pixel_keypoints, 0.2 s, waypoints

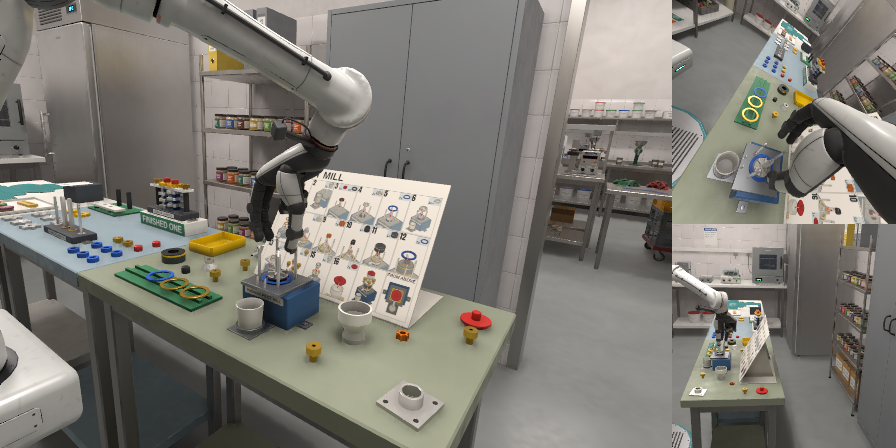R -115 25 748, -8 97 23, -68 -22 70, 67, tips 22 23 176, 34 110 178, 9 111 178, -14 57 93, -30 56 84. Base. Camera 371, 5 -97 -25

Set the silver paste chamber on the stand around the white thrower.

R440400516448500507428484524t500500500i500500500m500500500r500500500l500500499 B500500500
